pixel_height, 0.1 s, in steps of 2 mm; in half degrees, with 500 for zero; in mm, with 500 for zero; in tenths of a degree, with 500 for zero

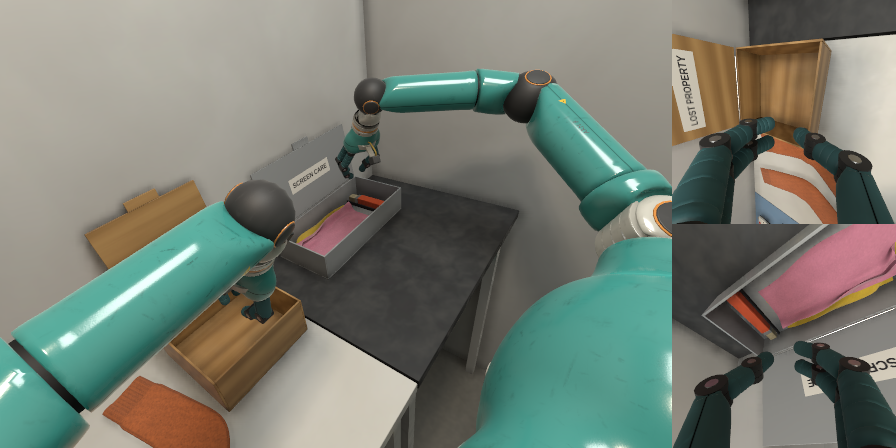R 7 412 826, -19 89 41, -92 0 -40, 22, tips 0 -20 145, 12 19 146, -12 19 147. L -194 389 368, -41 86 31, 68 51 -52, 20, tips 0 19 146, 12 -18 147, -12 -18 147. Base. Camera 1392, -6 57 82, 99 11 0

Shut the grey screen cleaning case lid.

R350165498497512515501t500500500i500500500m500500500 L238300501500500500499t500500500i500500500m500500500 B500500500
